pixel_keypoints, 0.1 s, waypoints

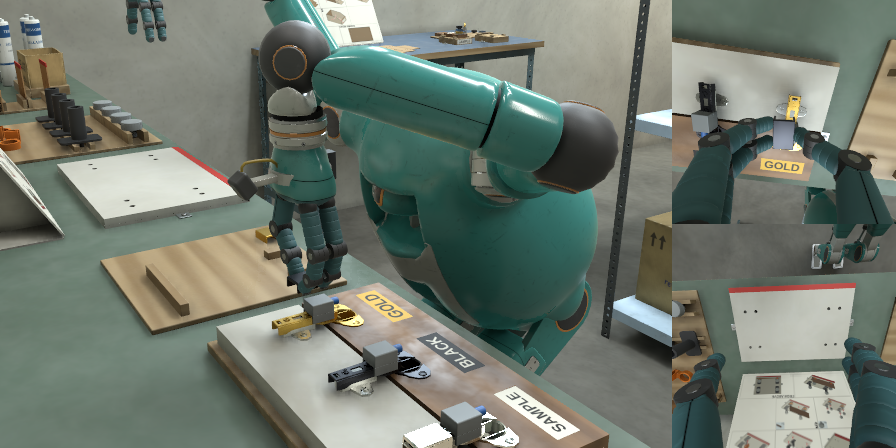R -366 -369 1456, 2 94 35, 51 29 -81, 126, tips 0 -75 146, 12 74 147, -12 74 147. L -34 54 844, 3 94 35, -57 -27 78, 19, tips 0 18 145, 12 -18 146, -12 -18 146. Base. Camera 447, -2 -94 -35

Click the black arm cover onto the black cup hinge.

R302124500 L493461409491623407503637417t500491496i500509497m500508498 B500500500
